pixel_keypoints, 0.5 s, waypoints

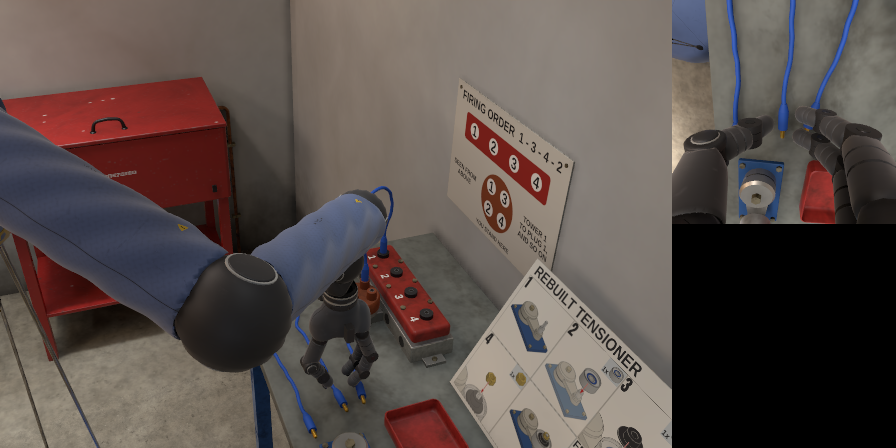R 5 281 1314, -1 84 55, 93 -20 32, 23, tips 0 -24 176, 15 22 178, -15 22 178. Base. Camera 1865, 1 -84 -54

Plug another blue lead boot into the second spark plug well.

R502676517489752515513742516t500499500i500500500m500500500 B500500500
